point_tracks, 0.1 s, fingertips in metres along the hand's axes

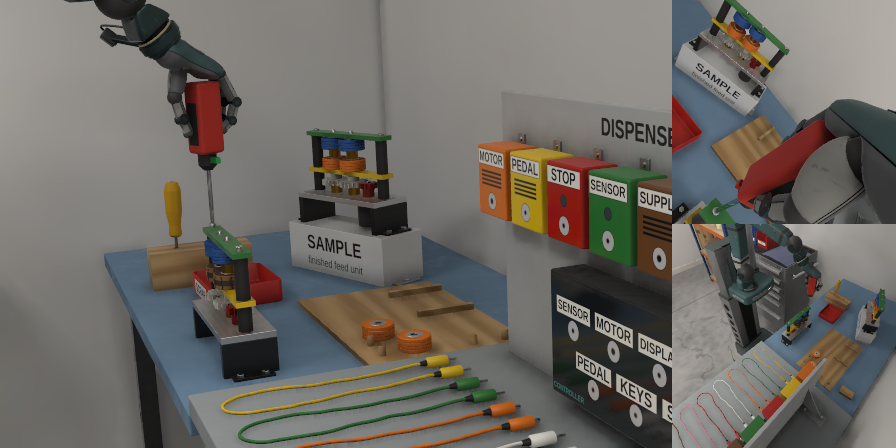R -201 -148 1623, 8 97 21, 84 -18 51, 36, tips 16 22 124, 21 72 125, 4 75 125. Base. Camera 1320, -6 -98 -20
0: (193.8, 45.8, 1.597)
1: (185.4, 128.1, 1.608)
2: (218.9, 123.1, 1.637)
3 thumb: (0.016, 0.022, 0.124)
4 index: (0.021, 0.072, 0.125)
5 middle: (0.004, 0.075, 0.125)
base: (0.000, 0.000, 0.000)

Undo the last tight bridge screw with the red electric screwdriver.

0: (194.5, 48.5, 1.598)
1: (190.0, 130.0, 1.613)
2: (214.7, 126.5, 1.634)
3 thumb: (0.019, 0.060, 0.110)
4 index: (0.021, 0.047, 0.117)
5 middle: (0.004, 0.060, 0.120)
